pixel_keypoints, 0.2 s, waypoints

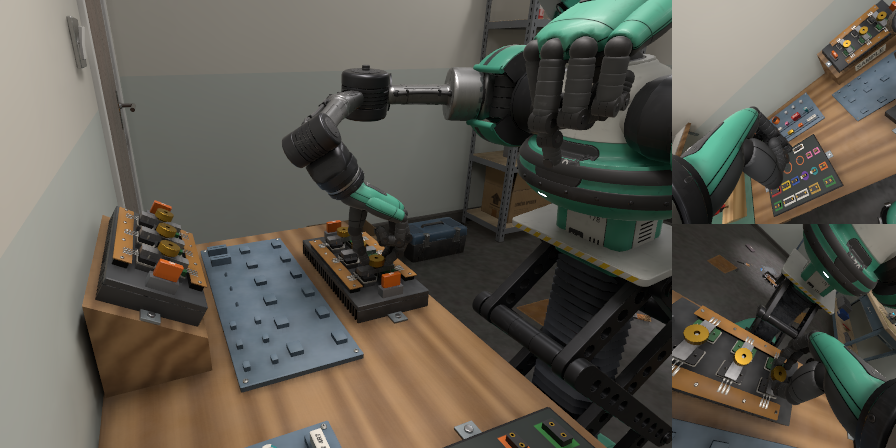R 66 50 707, 2 93 37, 96 -12 26, 25, tips 15 27 124, 24 66 125, 6 66 126, -10 40 66, -21 39 60. L 181 -59 360, 0 93 38, 93 -14 35, 0, tips 21 -44 81, 17 -48 125, 6 -43 74, -10 -40 66, -22 -38 60. Base. Camera 387, 0 -93 -38

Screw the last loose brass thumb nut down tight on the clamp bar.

R542439498531551492548540508t500501499i500501500m500499499r500500500l501500499 L749148501727390501709393501t500500500i500500500m500500500r500500500l500500500 B500500500
